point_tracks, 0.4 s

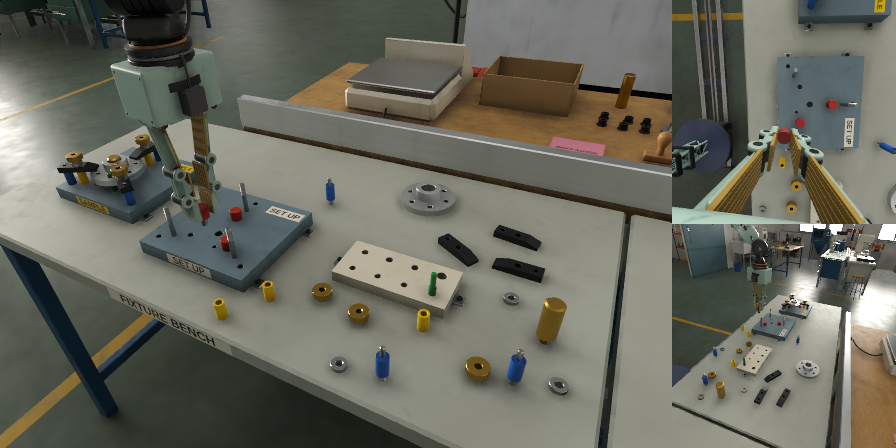R -230 -36 789, 5 82 57, 62 -47 63, 22. Base. Camera 579, -5 -81 -58
0: (181.9, 136.1, 0.721)
1: (188.6, 207.6, 0.776)
2: (208.7, 196.4, 0.803)
base: (0.000, 0.000, 0.000)

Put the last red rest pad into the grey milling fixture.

0: (165.5, 137.7, 0.798)
1: (175.8, 201.5, 0.856)
2: (188.0, 192.8, 0.880)
